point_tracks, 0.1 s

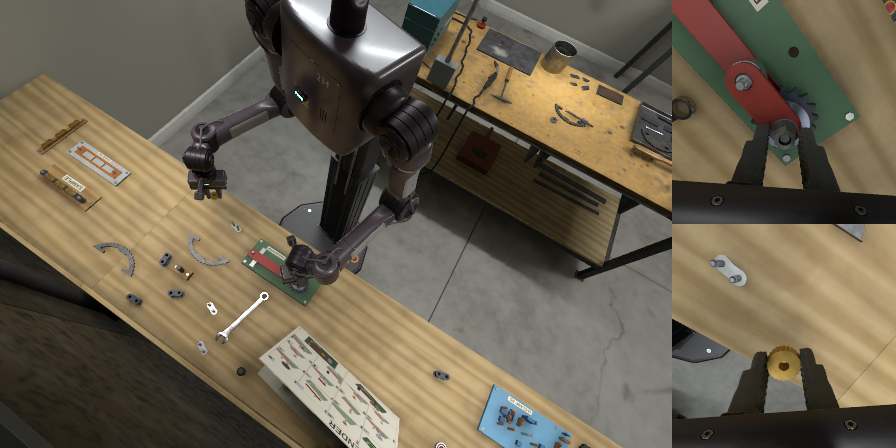R -420 -101 1157, -12 42 90, -99 3 -14, 26. L -121 183 1098, -11 42 90, 96 -18 20, 25. Base. Camera 1967, 11 -42 -90
0: (205.2, 174.8, 1.049)
1: (220.2, 193.7, 1.160)
2: (206.3, 193.9, 1.154)
10: (298.7, 268.2, 0.990)
11: (304.8, 277.5, 1.102)
12: (291.4, 280.5, 1.093)
base: (0.000, 0.000, 0.000)

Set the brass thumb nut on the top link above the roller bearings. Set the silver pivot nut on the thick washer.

0: (205.2, 174.6, 1.049)
1: (218.7, 193.6, 1.159)
2: (207.8, 193.8, 1.154)
10: (298.7, 268.2, 0.990)
11: (304.3, 276.2, 1.105)
12: (291.8, 281.6, 1.093)
